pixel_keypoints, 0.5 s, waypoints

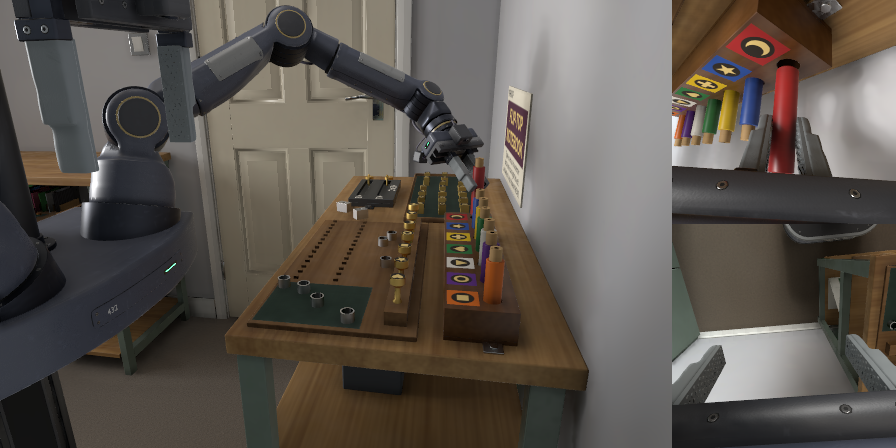R -141 -61 337, 3 95 32, 22 -31 92, 110. L 270 -78 910, 38 81 -44, 88 -17 44, 20. Base. Camera 1136, -3 -95 -32

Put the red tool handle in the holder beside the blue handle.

R271112498235395498349353499 L609380505644447502632450507 B499500500
